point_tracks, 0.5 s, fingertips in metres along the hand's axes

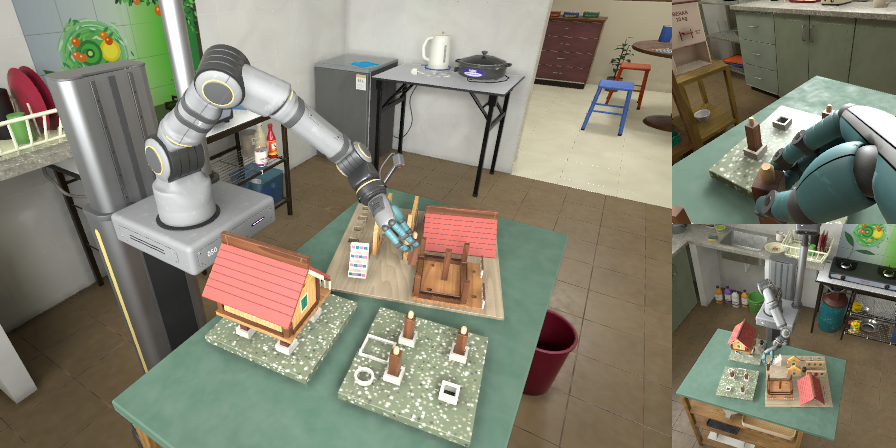R 155 33 863, 72 67 21, -23 51 -83, 12, tips 10 27 106, 18 51 107, 3 53 107. Base. Camera 641, -1 -85 -52
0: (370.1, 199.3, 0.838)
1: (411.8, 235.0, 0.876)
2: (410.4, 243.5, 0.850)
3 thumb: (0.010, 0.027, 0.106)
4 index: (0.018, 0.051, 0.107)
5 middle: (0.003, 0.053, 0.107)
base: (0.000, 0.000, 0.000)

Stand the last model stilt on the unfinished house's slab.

0: (385.7, 249.5, 0.739)
1: (432.0, 293.0, 0.764)
2: (430.1, 300.1, 0.748)
3 thumb: (0.012, 0.048, 0.099)
4 index: (0.017, 0.041, 0.103)
5 middle: (0.004, 0.044, 0.104)
